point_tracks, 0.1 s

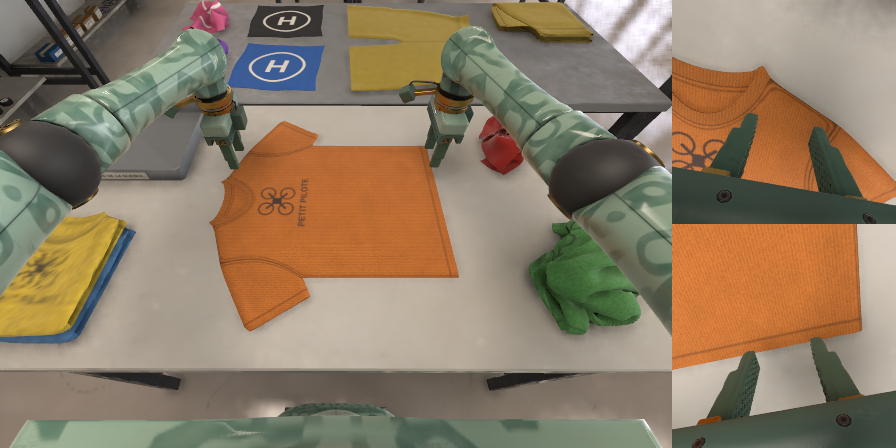R 218 -160 653, 0 55 83, -1 -83 55, 49. L -226 -157 656, 1 56 83, -1 -83 56, 49. Base. Head 0 56. Camera 513, 0 -56 -83
0: (449.4, 103.9, 0.554)
1: (434.7, 162.7, 0.634)
2: (428.9, 141.3, 0.673)
10: (216.6, 106.1, 0.556)
11: (237.7, 143.3, 0.675)
12: (232.2, 164.6, 0.636)
base: (0.000, 0.000, 0.000)
head: (-0.001, 0.978)

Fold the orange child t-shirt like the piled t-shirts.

0: (446.7, 110.3, 0.567)
1: (432.7, 167.1, 0.647)
2: (427.1, 145.8, 0.686)
10: (219.5, 112.0, 0.570)
11: (239.7, 147.4, 0.689)
12: (234.4, 168.5, 0.650)
head: (-0.001, 0.979)
